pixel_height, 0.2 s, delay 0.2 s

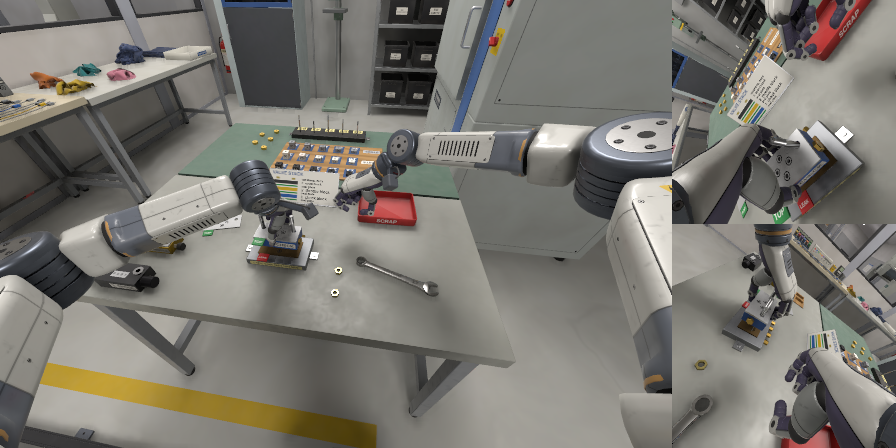R 51 439 514, 0 100 -1, -95 0 32, 16, tips 17 25 107, 17 69 108, 6 44 74, -10 40 66, -22 39 60. L -150 456 453, -24 97 -6, -23 -11 -97, 50, tips 16 -17 124, 21 -83 125, 4 -82 125, -13 -80 122, -27 -81 109. Base. Head -2 43. Camera 533, 0 68 73, 100 0 0

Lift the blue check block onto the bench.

R354212093500500500501t500500499i500500500m500500500r500500500l500500500 L274222115501500500485t501465489i500520497m500509498r500505499 B500500500
